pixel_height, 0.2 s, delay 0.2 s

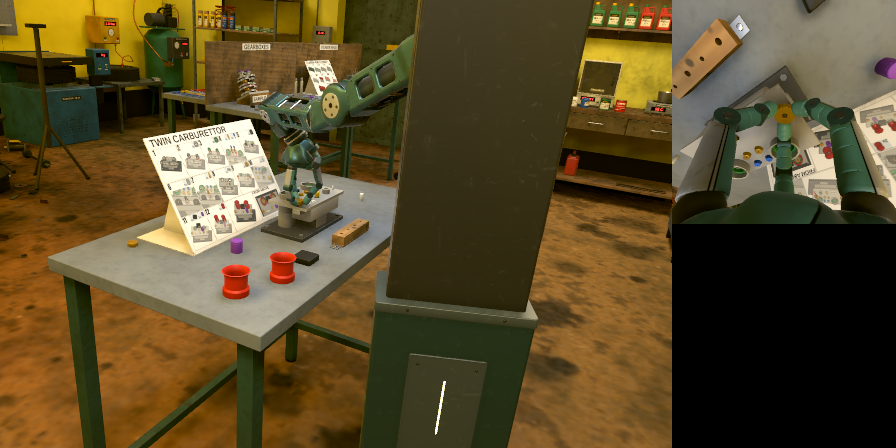R -67 432 1340, 0 100 1, -100 0 4, 20, tips 0 -18 152, 17 10 152, -15 9 152. Base. Camera 545, 2 35 94, 100 -7 0

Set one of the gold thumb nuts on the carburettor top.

R297198112500470500503t500498500i501501500m499500500 B500500500
